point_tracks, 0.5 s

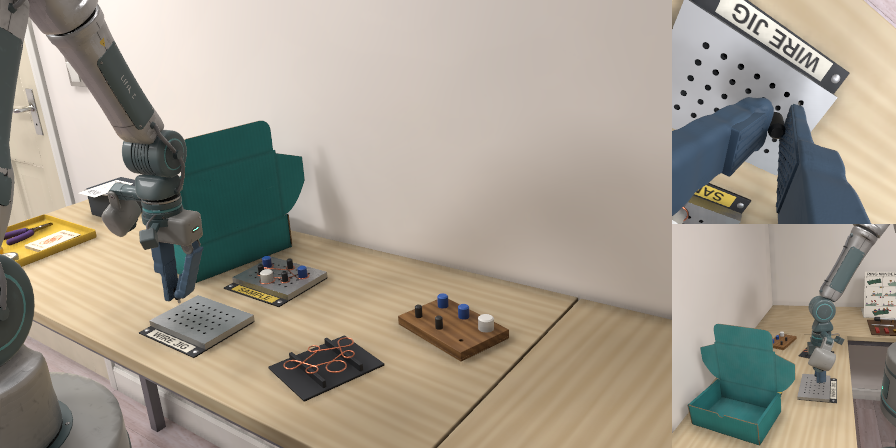R -277 116 1181, 3 92 38, -92 -12 38, 10. Base. Camera 1372, -9 -93 -36
0: (164.3, 226.1, 1.135)
1: (180.7, 292.1, 1.175)
2: (166.1, 289.2, 1.187)
base: (0.000, 0.000, 0.000)

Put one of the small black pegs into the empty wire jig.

0: (163.9, 233.4, 1.142)
1: (177.4, 298.2, 1.184)
2: (167.8, 296.2, 1.192)
